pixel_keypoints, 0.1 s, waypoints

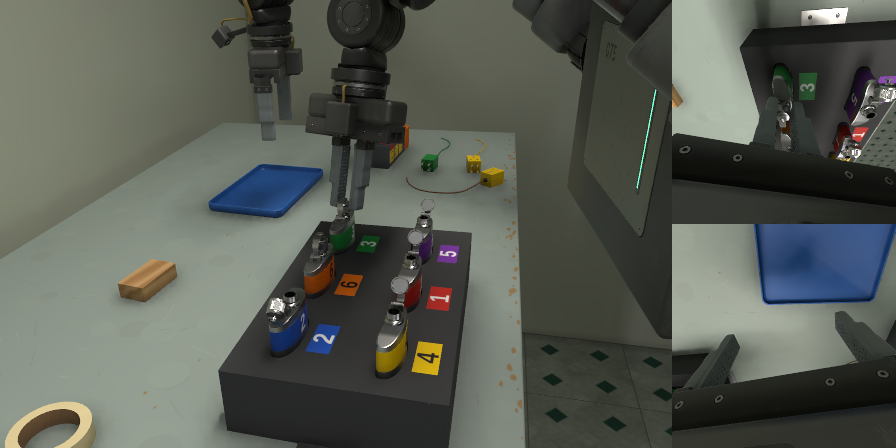R -95 -165 944, 4 91 42, 13 -42 90, 110. L 14 -32 713, -10 97 21, 85 20 -49, 15. Camera 396, -4 -91 -42

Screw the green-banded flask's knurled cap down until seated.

R435232499 L512311506524462505492458496
